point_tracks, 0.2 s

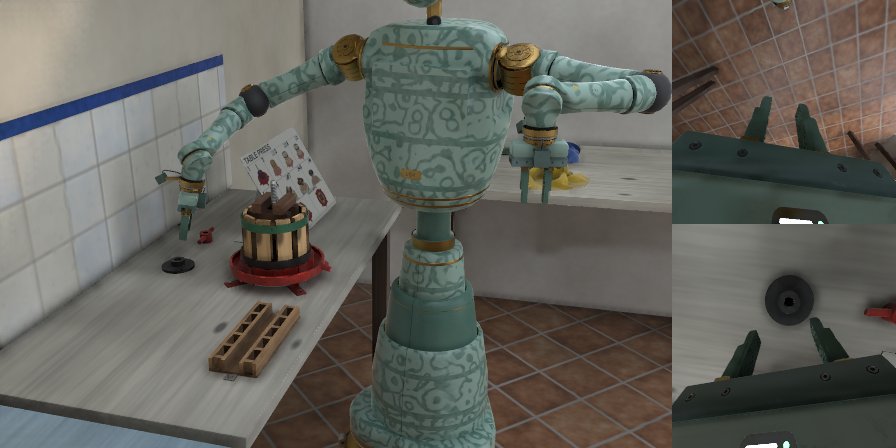R -414 19 1987, -20 92 33, -7 -35 93, 64. L 419 -57 1531, 2 93 36, 100 1 -8, 32. Base. Camera 821, -2 -94 -35
0: (189.6, 188.7, 1.947)
1: (181.9, 235.5, 1.948)
2: (185.7, 224.4, 2.026)
10: (538.1, 140.7, 1.488)
11: (546.1, 196.2, 1.529)
12: (521.0, 196.1, 1.533)
base: (0.000, 0.000, 0.000)

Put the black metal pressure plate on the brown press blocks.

0: (187.4, 202.0, 1.963)
1: (172.4, 246.3, 1.968)
2: (181.9, 234.9, 2.046)
10: (538.2, 140.9, 1.487)
11: (546.2, 196.4, 1.528)
12: (521.1, 196.2, 1.533)
